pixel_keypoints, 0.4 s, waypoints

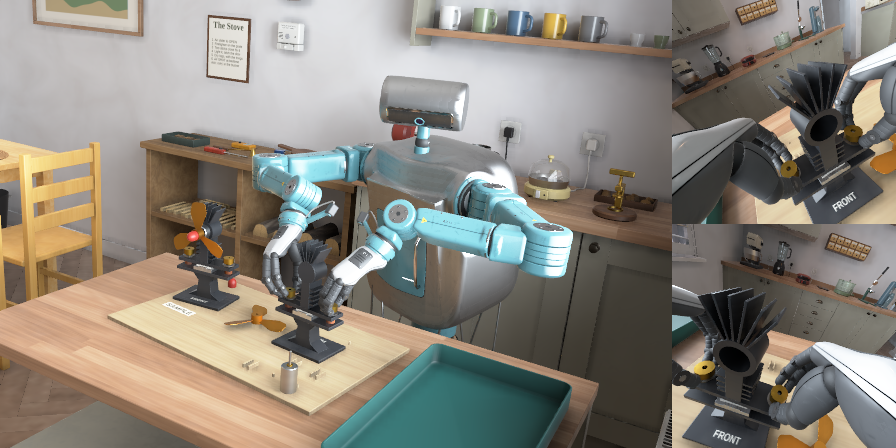R -98 137 1528, 22 97 -1, -72 16 -68, 23, tips 11 29 124, 22 67 125, 4 67 125. L -6 164 1464, -34 82 46, 60 -19 77, 23, tips 16 -28 124, 21 -68 125, 4 -66 124. Base. Camera 707, 7 -95 -29

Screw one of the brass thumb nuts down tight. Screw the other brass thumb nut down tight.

R433517484456590501451599497t504504501i499496501m500498501 L521543514497612500495623499t499496500i500504500m500502501 B500500500
